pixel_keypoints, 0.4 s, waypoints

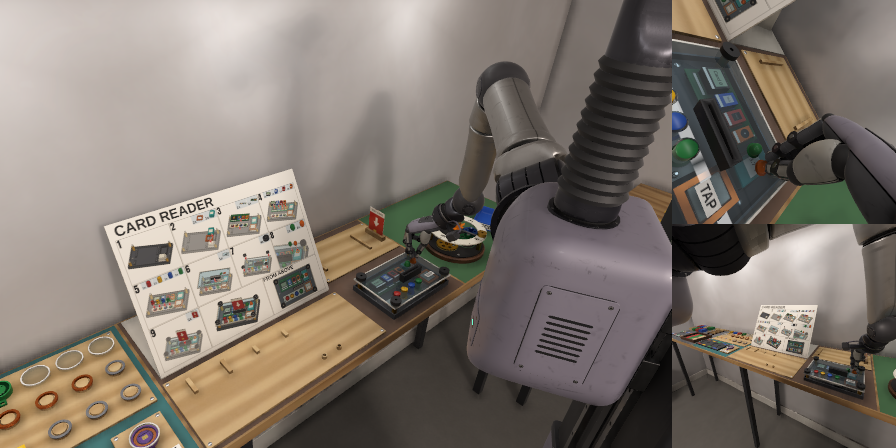R 198 73 1187, -6 85 52, -89 -29 36, 0, tips 13 35 105, 20 43 106, 5 44 106, -8 34 56. Base. Camera 724, 6 -85 -52

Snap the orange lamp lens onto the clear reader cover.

R583487505582551504571545506t501507498i498496499m500497499r500500497 B500500500
